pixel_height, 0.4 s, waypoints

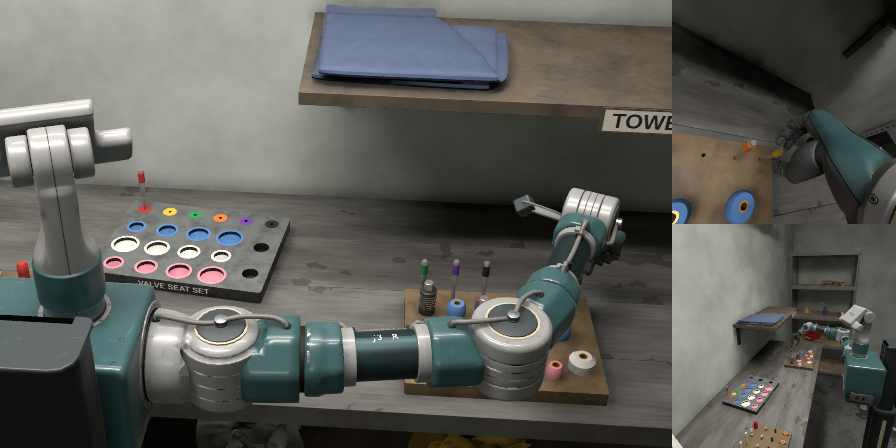R 419 955 1283, 4 100 7, 44 -8 89, 22, tips 15 28 125, 24 65 125, 6 65 126, -10 41 66, -21 39 59. Base. Camera 1058, 1 56 83, 100 -2 0

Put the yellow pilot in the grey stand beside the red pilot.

R579273100500500500500t500500500i500500500m500500500r500500500l500500500
